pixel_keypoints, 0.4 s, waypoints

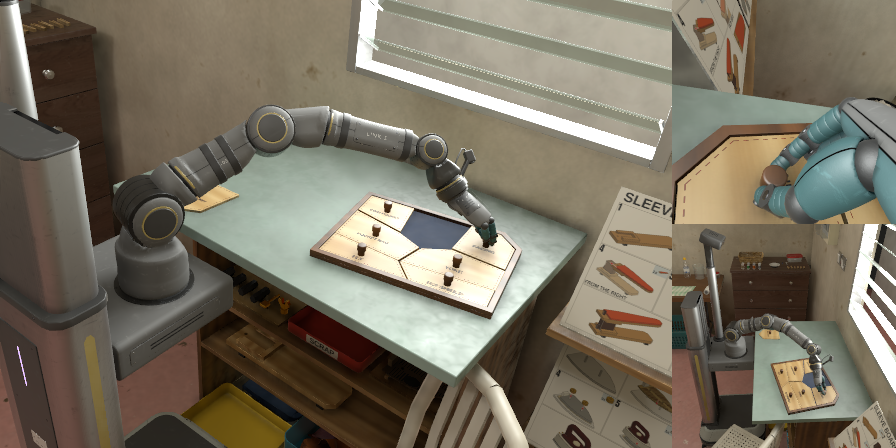R 306 28 1327, 37 66 66, 43 50 -75, 5, tips 13 28 105, 13 53 105, 6 37 53. Base. Camera 1588, 8 -85 -52

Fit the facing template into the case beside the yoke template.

R636460501647517499652524503t500508498i501493498m500500501 B500500500
